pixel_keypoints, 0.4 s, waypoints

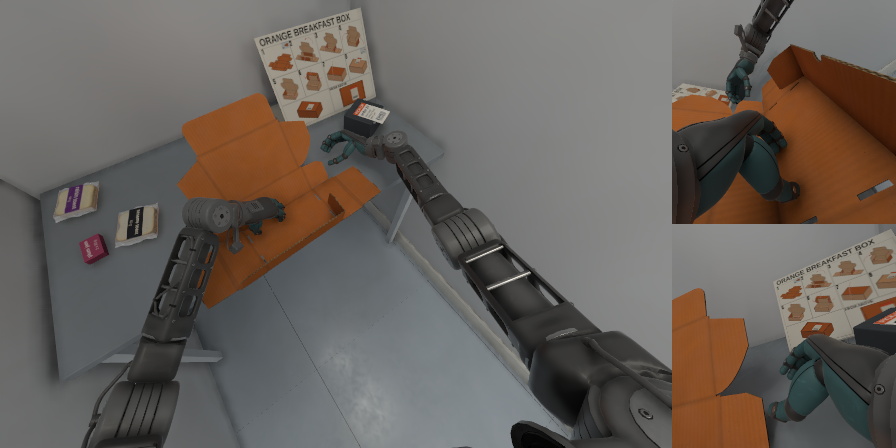R -26 -231 797, -82 46 35, -36 -88 29, 45, tips 15 17 125, 21 77 125, 4 77 126, -12 77 122. L -197 2 711, -10 37 92, -75 58 -31, 55, tips 14 -12 124, 21 -83 125, 4 -82 125, -13 -82 122. Base. Camera 1436, 0 -50 -87

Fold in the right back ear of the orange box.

R522370515492408517487378515t500500500i500500501m500500500 L427480519424516516443497513t501498500i502500501m500500500r500500500 B500500500
